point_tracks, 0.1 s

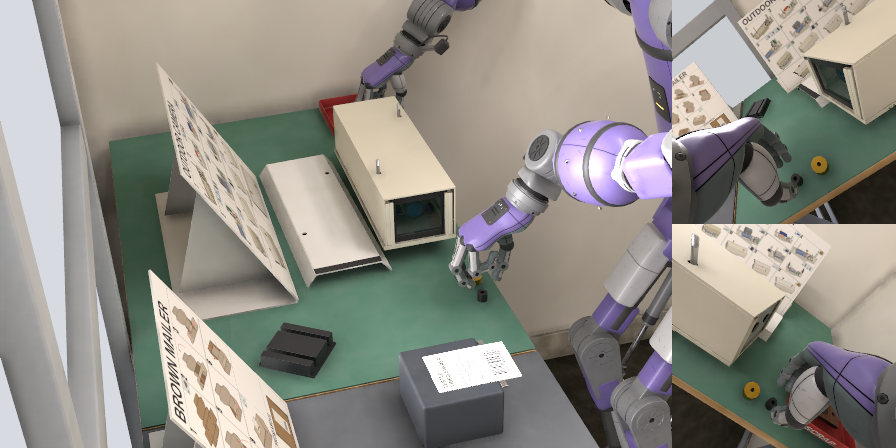R 95 -215 2127, 6 85 53, -97 17 -16, 29, tips 15 25 124, 24 69 125, 6 69 125, -10 40 66. L 227 79 1645, 6 84 53, 97 -17 16, 29, tips 15 -25 124, 23 -68 125, 6 -69 125, -10 -40 66. Base. Camera 959, -6 -85 -53
0: (380.3, 59.6, 2.063)
1: (394.5, 113.4, 2.131)
2: (371.0, 117.2, 2.123)
3: (0.015, 0.025, 0.124)
4: (0.024, 0.069, 0.125)
5: (0.006, 0.069, 0.125)
6: (-0.010, 0.040, 0.066)
10: (483.1, 208.2, 1.581)
11: (496.8, 271.6, 1.649)
12: (467.0, 277.3, 1.641)
13: (0.015, -0.025, 0.124)
14: (0.023, -0.068, 0.125)
15: (0.006, -0.069, 0.125)
16: (-0.010, -0.040, 0.066)
base: (0.000, 0.000, 0.000)

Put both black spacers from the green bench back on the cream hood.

0: (380.3, 61.2, 2.065)
1: (394.4, 114.9, 2.133)
2: (371.1, 118.7, 2.125)
3: (0.015, 0.026, 0.125)
4: (0.024, 0.068, 0.125)
5: (0.006, 0.068, 0.125)
10: (483.4, 210.1, 1.583)
11: (496.9, 273.3, 1.651)
12: (467.3, 278.9, 1.643)
13: (0.015, -0.026, 0.124)
15: (0.006, -0.068, 0.125)
